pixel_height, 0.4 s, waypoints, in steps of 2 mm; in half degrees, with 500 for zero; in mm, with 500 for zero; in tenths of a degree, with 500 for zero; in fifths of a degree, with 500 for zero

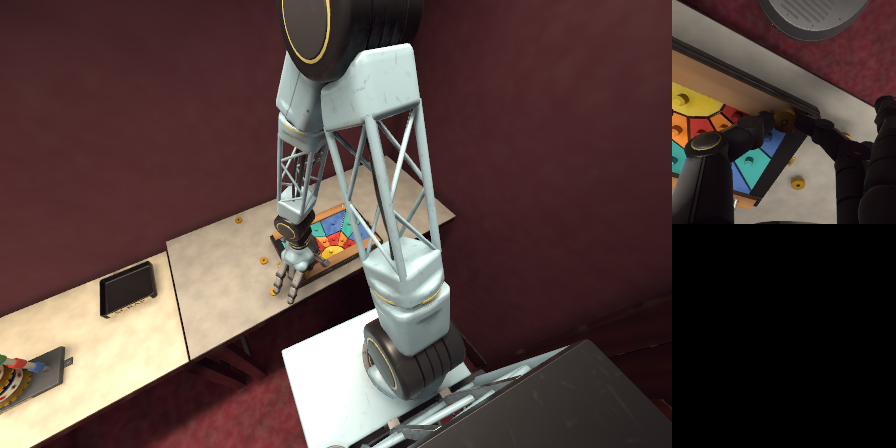R -106 788 414, 0 100 0, -58 0 -81, 21, tips 0 -23 175, 30 107 170, 0 22 177, -30 108 170. Base. Head -24 52. Camera 1704, 0 79 62, 100 0 0

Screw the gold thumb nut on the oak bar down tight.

R304270459500607500486t500523491i500493504m500466483r500492505 B500500500
